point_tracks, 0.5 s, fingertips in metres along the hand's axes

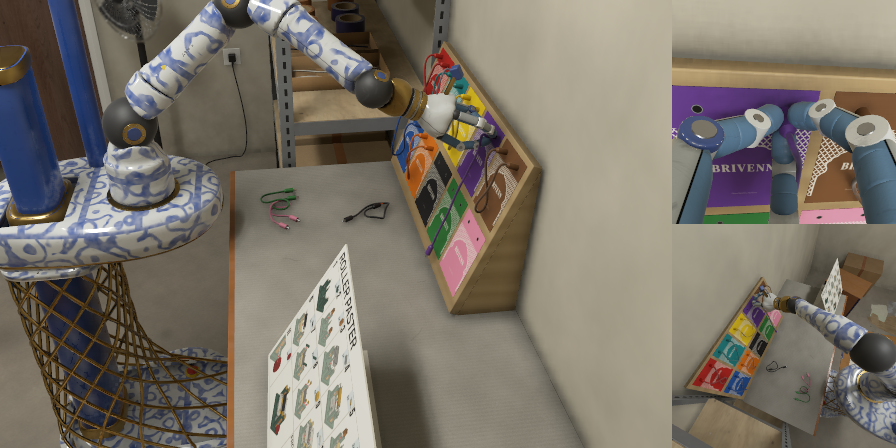R 304 -183 1363, 92 31 23, -14 82 -56, 6, tips 0 -9 146, 10 6 146, -11 6 146. Base. Camera 963, -1 -82 -57
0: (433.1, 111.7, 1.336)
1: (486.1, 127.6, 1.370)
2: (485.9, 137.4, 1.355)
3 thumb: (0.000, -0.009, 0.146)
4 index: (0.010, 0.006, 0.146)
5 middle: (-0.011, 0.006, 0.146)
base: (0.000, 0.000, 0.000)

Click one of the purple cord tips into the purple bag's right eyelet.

0: (436.5, 112.5, 1.338)
1: (489.4, 129.6, 1.371)
2: (489.3, 137.0, 1.360)
3 thumb: (0.000, 0.003, 0.140)
4 index: (-0.005, -0.003, 0.136)
5 middle: (0.006, -0.003, 0.137)
